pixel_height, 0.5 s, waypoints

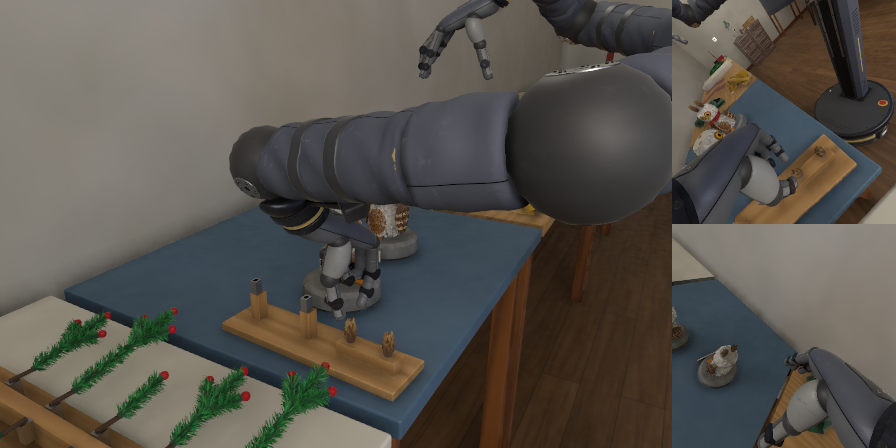R 218 90 1030, 0 100 0, -91 0 42, 96, tips 15 -12 123, 21 106 124, 4 106 125, -13 107 122, -28 104 102. L 13 325 591, 0 100 0, -71 0 -70, 13, tips 15 -27 124, 16 -66 125, 7 -44 74, -10 -40 66, -22 -39 60. Base. Camera 410, -1 35 94, 100 1 0

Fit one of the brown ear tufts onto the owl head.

R454071320 L350325052501501500501t500500500i500500500m499500500r500501500l500500500 B500500500
